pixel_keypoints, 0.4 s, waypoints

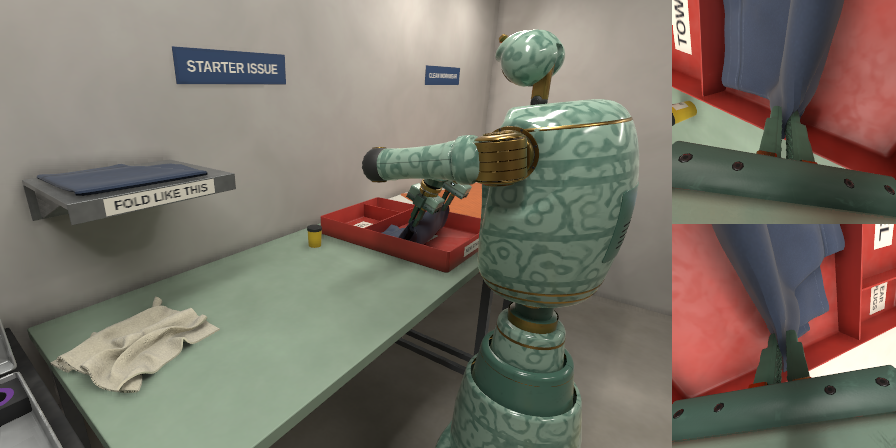R 410 -67 1512, -29 79 54, -69 -57 46, 8. L 266 -8 1349, -28 79 55, 69 56 -46, 7. Base. Camera 554, -1 -95 -32

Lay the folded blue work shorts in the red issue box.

R629452491617493493613490489 L601474489589519489585515486 B500500500
